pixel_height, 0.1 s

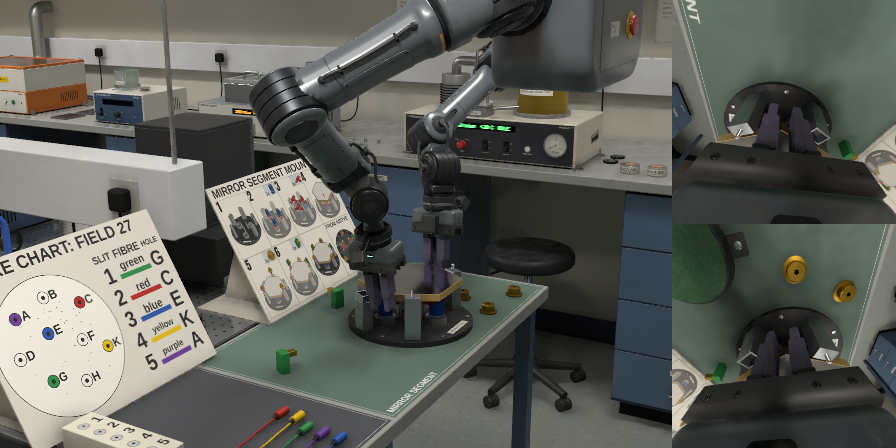R 196 611 1793, -5 99 -16, 85 -4 -53, 18. L 76 611 1601, 12 99 12, -85 4 52, 19. Base. Camera 695, -1 27 96, 100 2 0

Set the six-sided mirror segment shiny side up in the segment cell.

R434267084499500501499 L381301082501500500499 B500500500
